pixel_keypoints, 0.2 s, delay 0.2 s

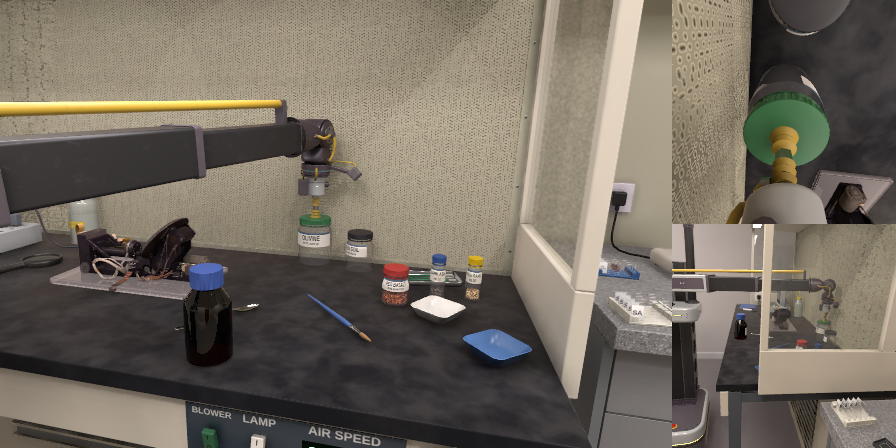R -48 -16 1046, -2 97 22, 17 22 -96, 0. Camera 337, 3 -97 -22

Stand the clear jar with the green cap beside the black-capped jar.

R479420504477490522480499485
